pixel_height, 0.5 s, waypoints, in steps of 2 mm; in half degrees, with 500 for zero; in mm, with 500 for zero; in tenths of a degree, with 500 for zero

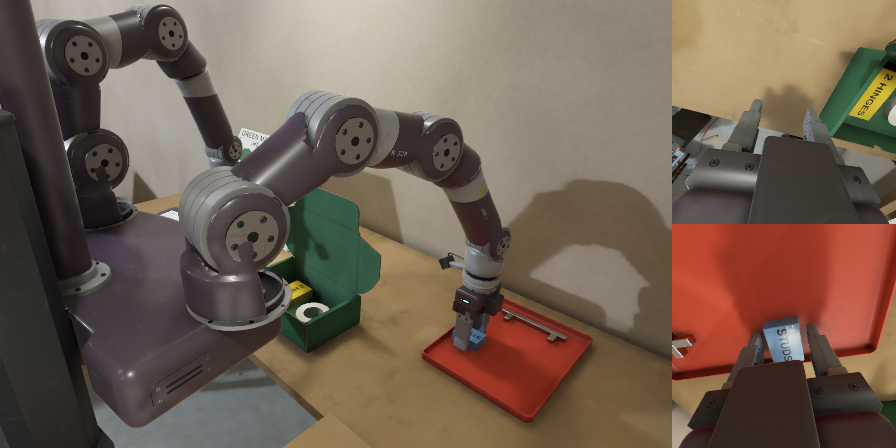R 289 578 728, 0 100 0, -72 0 -69, 58. L -242 480 959, 1 100 1, 78 0 -63, 56. Base. Camera 1396, 1 41 91, 100 -2 0

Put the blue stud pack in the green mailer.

R469335409500499500479 L231237458500500499500 B500500500
